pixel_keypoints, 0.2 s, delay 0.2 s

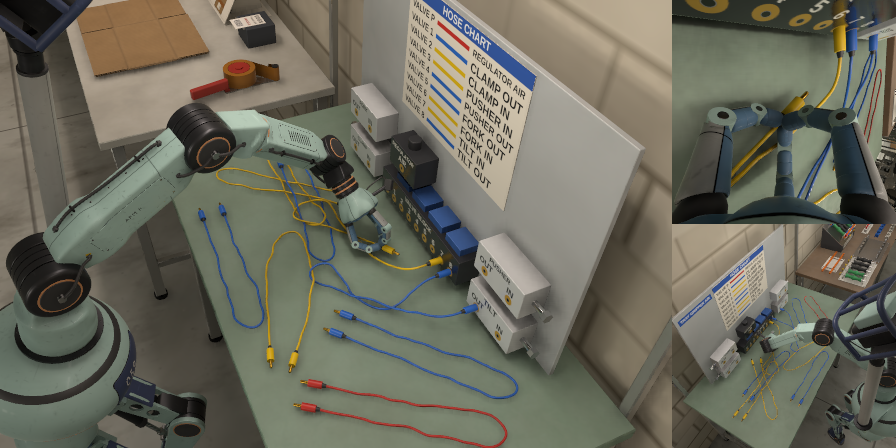R 109 53 1500, 54 83 15, -31 36 -88, 2, tips 0 -10 132, 5 3 129, -8 6 133. Base. Camera 1105, 0 -72 -70

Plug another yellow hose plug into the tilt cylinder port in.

R520464469553525467551529471t500505497i497498499m507495495 B500500500
